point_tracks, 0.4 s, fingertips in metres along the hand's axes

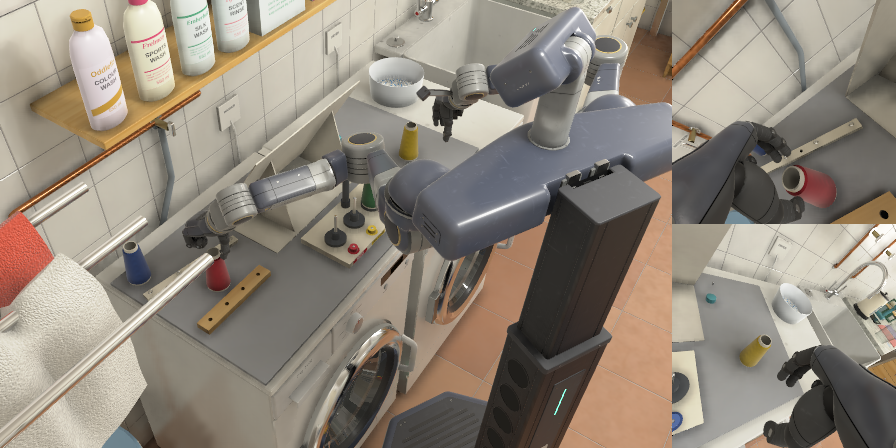R 272 -243 1722, 0 72 69, -13 -69 71, 51, tips 15 14 124, 24 80 125, 7 80 126, -10 40 66, -21 39 59. L -278 54 1520, -1 71 70, 81 41 -42, 51, tips 15 -14 124, 24 -80 125, 7 -80 125, -10 -40 66, -21 -39 60. Base. Camera 1229, 0 -72 -70
0: (447.2, 87.5, 1.639)
1: (445.2, 136.2, 1.697)
2: (438.4, 119.9, 1.748)
3 thumb: (0.015, 0.014, 0.124)
4 index: (0.024, 0.080, 0.125)
5 middle: (0.007, 0.080, 0.126)
6 ring: (-0.010, 0.040, 0.066)
7 little: (-0.021, 0.039, 0.059)
10: (204.5, 208.1, 1.436)
11: (223.0, 253.8, 1.505)
12: (200.0, 240.3, 1.535)
13 thumb: (0.015, -0.014, 0.124)
14 index: (0.024, -0.080, 0.125)
15 middle: (0.007, -0.080, 0.125)
16 ring: (-0.010, -0.040, 0.066)
17 little: (-0.021, -0.039, 0.060)
base: (0.000, 0.000, 0.000)

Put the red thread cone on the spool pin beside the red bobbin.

0: (447.2, 87.5, 1.639)
1: (445.1, 136.2, 1.697)
2: (438.4, 119.8, 1.748)
5 middle: (0.007, 0.080, 0.125)
10: (206.0, 216.6, 1.454)
11: (224.2, 261.3, 1.523)
12: (201.6, 247.9, 1.552)
